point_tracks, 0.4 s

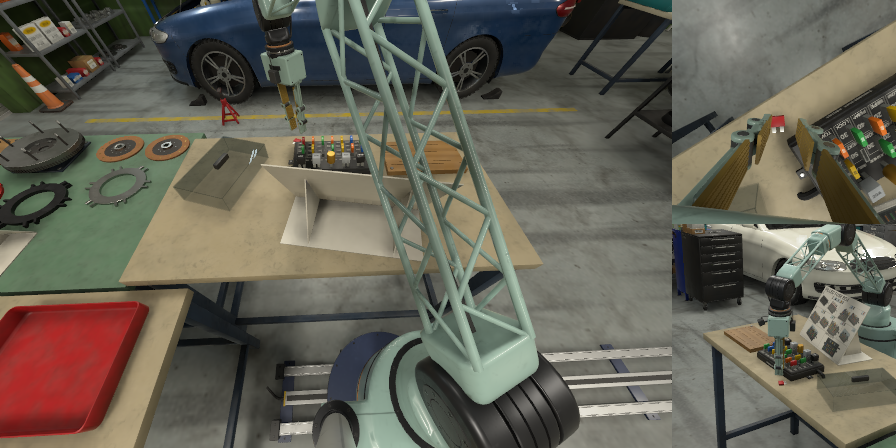R -156 -401 903, 8 62 78, 80 43 -42, 42. Camera 583, 0 -58 -82
0: (289.0, 91.5, 0.809)
1: (290.7, 121.8, 0.916)
2: (301.9, 125.5, 0.890)

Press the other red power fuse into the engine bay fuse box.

0: (294.9, 95.5, 0.842)
1: (290.6, 125.5, 0.937)
2: (303.4, 129.1, 0.921)
